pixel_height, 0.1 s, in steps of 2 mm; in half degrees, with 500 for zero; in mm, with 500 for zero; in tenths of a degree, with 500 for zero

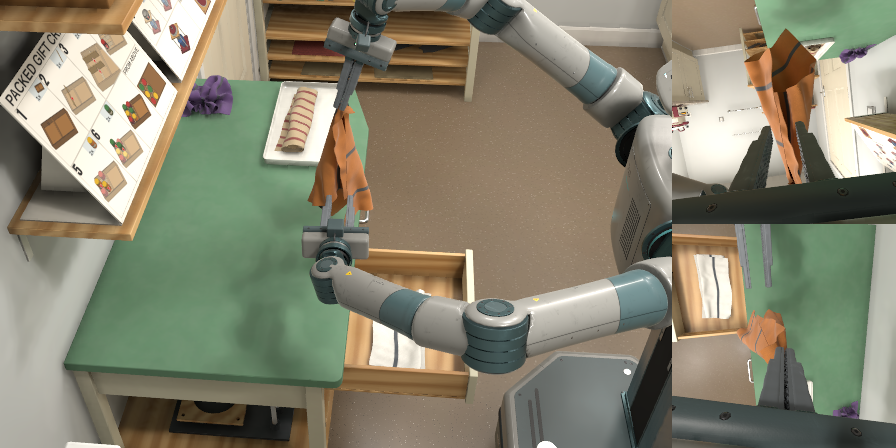R -5 955 1373, -27 96 2, -92 -27 28, 2. L -11 1130 1258, 5 15 99, -100 1 5, 33. Base. Camera 2195, -1 69 73, 100 2 0

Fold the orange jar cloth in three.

R340101620500500500502 L338200534500501500491 B500500500
